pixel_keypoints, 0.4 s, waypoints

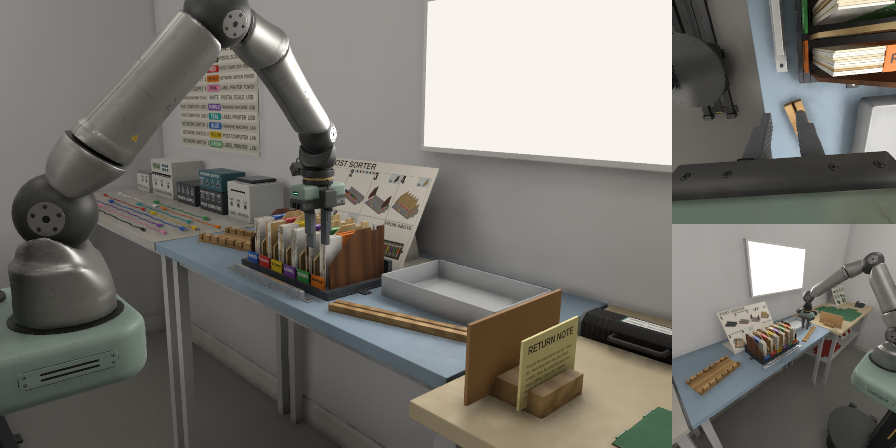R -37 34 1221, 0 98 22, 78 -14 62, 26. Base. Camera 1238, 0 -98 -21

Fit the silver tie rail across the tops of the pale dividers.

R481439501473525500490520500 B495607499
